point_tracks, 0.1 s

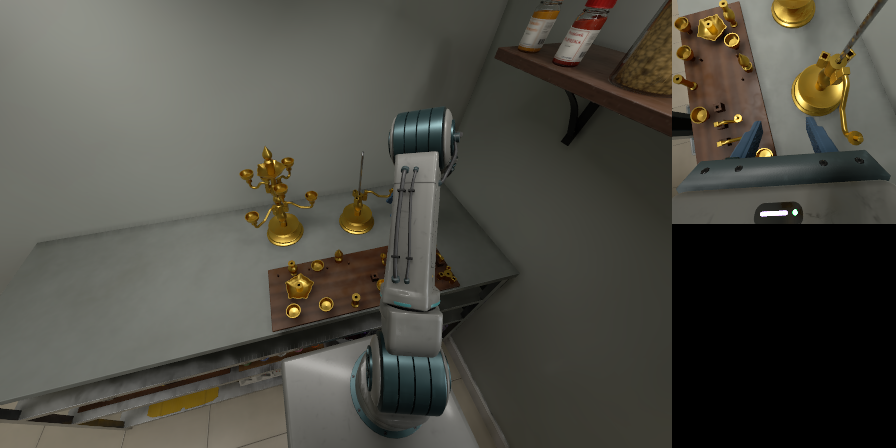R 198 -59 869, -51 59 62, -6 -75 66, 62. Base. Camera 783, 0 -66 -75
0: (415.6, 182.7, 0.794)
1: (393.8, 214.8, 0.841)
2: (389.0, 198.4, 0.896)
base: (0.000, 0.000, 0.000)

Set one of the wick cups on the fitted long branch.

0: (425.0, 195.5, 0.771)
1: (403.2, 228.1, 0.821)
2: (397.8, 210.5, 0.876)
